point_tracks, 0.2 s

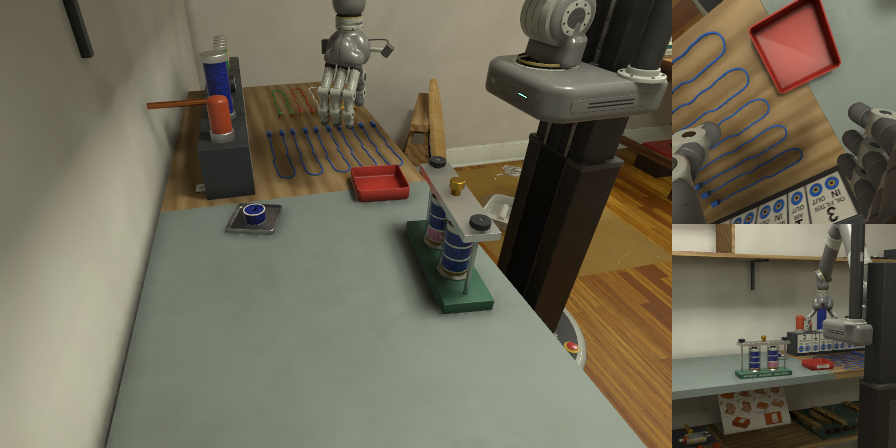R 30 -283 1040, 1 83 56, -38 52 -76, 127, tips 0 -78 176, 30 73 178, 0 73 178, -30 73 178. Base. Camera 548, -1 -83 -56
0: (347.8, 54.8, 0.973)
1: (357.7, 97.5, 1.096)
2: (336.0, 116.5, 0.984)
3: (0.000, -0.078, 0.176)
4: (0.030, 0.073, 0.178)
5: (0.000, 0.073, 0.178)
6: (-0.030, 0.073, 0.178)
base: (0.000, 0.000, 0.000)

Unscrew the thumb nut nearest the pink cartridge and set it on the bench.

0: (350.5, 54.7, 0.948)
1: (367.9, 101.2, 1.053)
2: (330.6, 114.8, 0.977)
3: (0.000, -0.071, 0.176)
4: (0.030, 0.061, 0.178)
5: (0.000, 0.061, 0.178)
6: (-0.030, 0.061, 0.178)
